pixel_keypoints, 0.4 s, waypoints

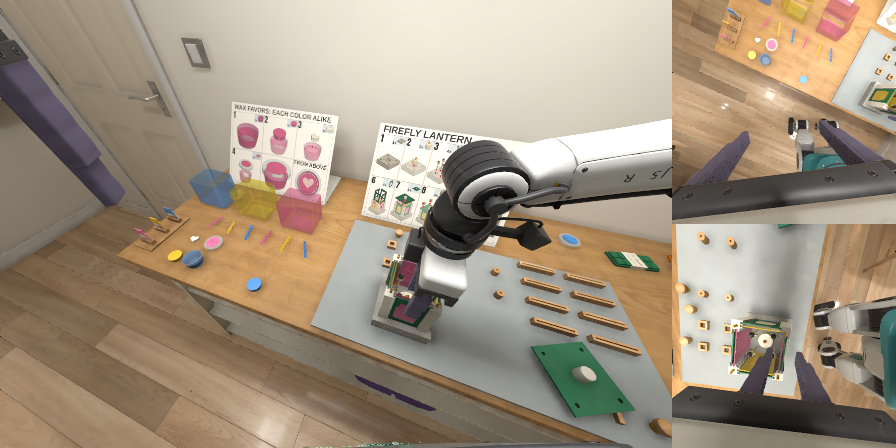R 142 136 408, -1 70 72, -34 67 -66, 41. L -300 -24 217, 0 70 71, 98 -16 15, 128. Base. Camera 542, 0 -70 -72

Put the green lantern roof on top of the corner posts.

R619549452593585469591635456 L082226500278447498118478502 B500500500
